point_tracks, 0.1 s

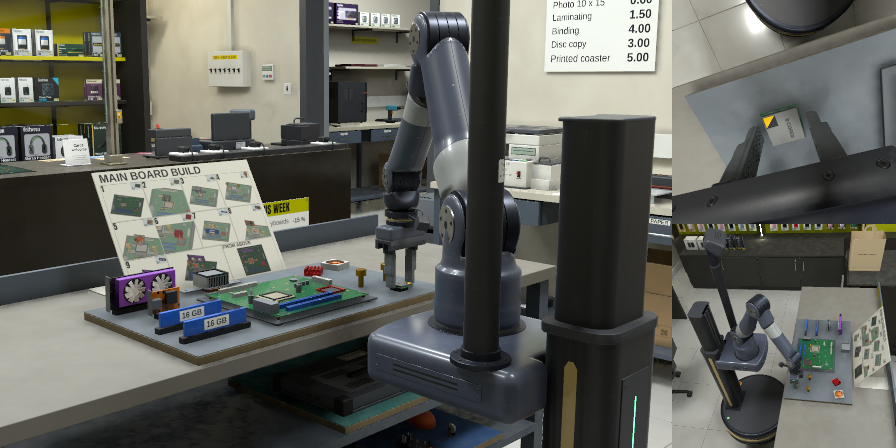R 138 119 1820, 0 99 17, -72 12 -69, 50. Base. Camera 469, 0 -99 -17
0: (400.0, 223.6, 1.799)
1: (410.0, 276.0, 1.844)
2: (388.2, 281.5, 1.796)
base: (0.000, 0.000, 0.000)

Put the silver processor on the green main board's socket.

0: (400.3, 223.3, 1.799)
1: (407.8, 276.5, 1.838)
2: (391.3, 280.6, 1.801)
